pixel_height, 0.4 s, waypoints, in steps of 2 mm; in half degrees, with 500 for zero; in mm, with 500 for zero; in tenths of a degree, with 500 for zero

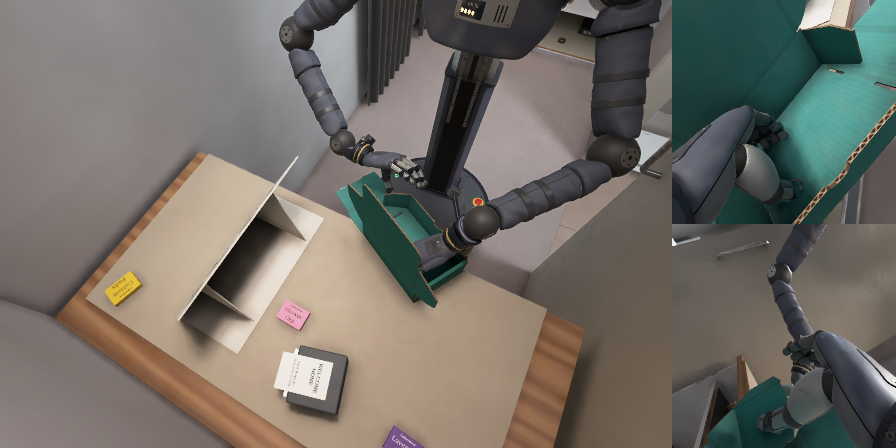R 133 873 555, 45 51 -73, 72 -70 -5, 87, tips 17 -4 125, 21 98 125, 4 98 125, -13 98 122, -28 99 105. L 157 933 370, 0 100 -1, 98 1 21, 56, tips 15 -12 124, 21 -81 125, 4 -84 125, -12 -85 122, -27 -87 109. Base. Camera 1782, -6 89 46, 100 7 0

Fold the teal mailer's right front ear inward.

R413205454499499500501t497499500i500500500m500500500r500500500l500500500 L419262418501502500503t500501501i500498500m500500500r500500500l500500500 B500500500
